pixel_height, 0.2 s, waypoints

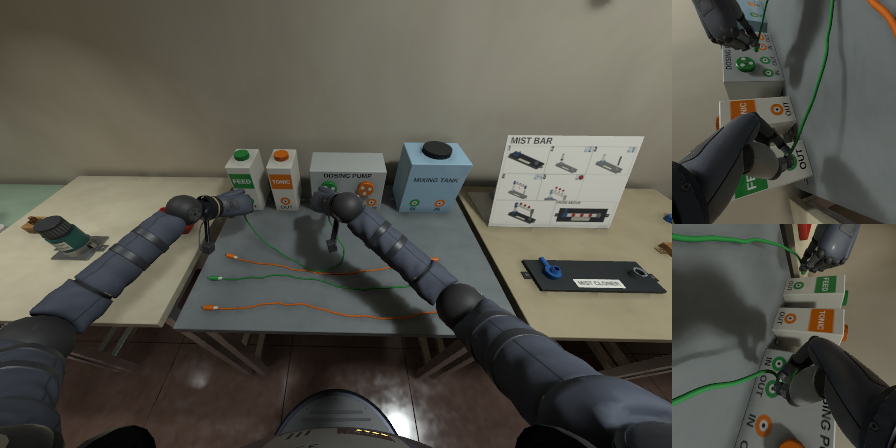R -19 500 538, 28 70 65, -92 1 39, 0, tips 14 36 124, 16 53 126, 6 44 64, -10 43 57, -22 41 52. L -306 511 541, -26 69 67, -94 -1 -35, 0, tips 15 -38 124, 16 -56 126, 6 -45 63, -10 -43 56, -22 -42 51. Base. Head 0 47. Camera 588, 0 73 68, 100 0 0

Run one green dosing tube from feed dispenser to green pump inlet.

R320207084500488501500t501509497i502490496m500501499r500501499l500501499 L242207079499513499500t500491497i501508497m500500501r500500500l500500500 B500500500
